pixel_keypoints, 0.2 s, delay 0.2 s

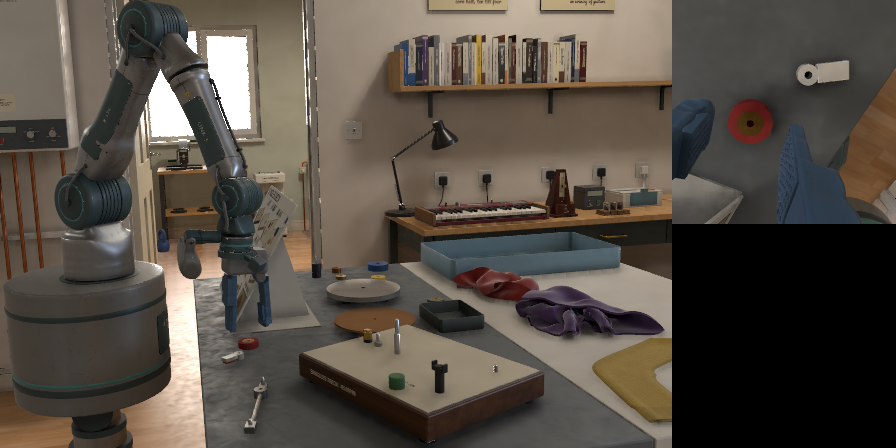R -197 195 1355, -4 99 13, -91 2 -42, 52. Base. Camera 460, -3 -99 -16

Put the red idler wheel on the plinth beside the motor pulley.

R403575508 B500500500
